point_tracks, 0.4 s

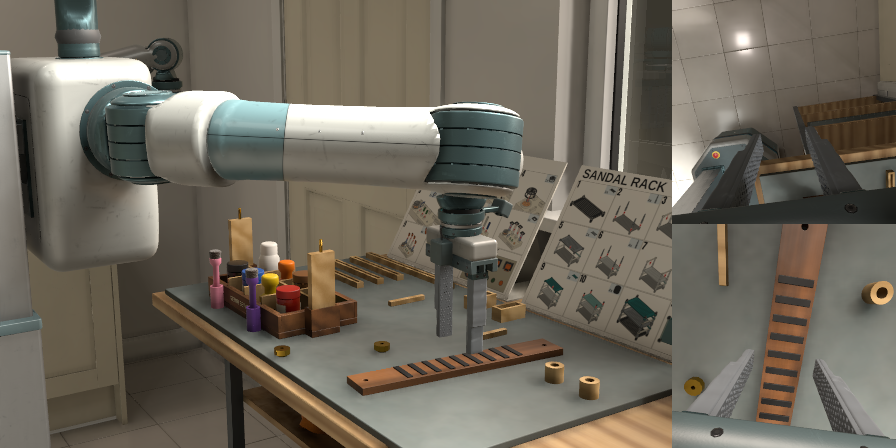R 191 175 1400, 1 98 22, 43 19 -88, 74. L -367 -115 2012, 1 98 21, 86 -12 50, 54. Base. Camera 541, -1 -98 -22
0: (459.3, 260.9, 1.373)
1: (441.8, 326.7, 1.441)
2: (475.1, 345.1, 1.358)
10: (167.4, 117.4, 1.987)
11: (185.9, 169.8, 2.031)
12: (154.5, 172.9, 1.994)
base: (0.000, 0.000, 0.000)

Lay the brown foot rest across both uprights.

0: (458.9, 285.6, 1.382)
1: (441.7, 349.9, 1.450)
2: (474.4, 369.6, 1.367)
10: (167.4, 117.4, 1.986)
11: (185.9, 169.8, 2.031)
12: (154.5, 172.9, 1.994)
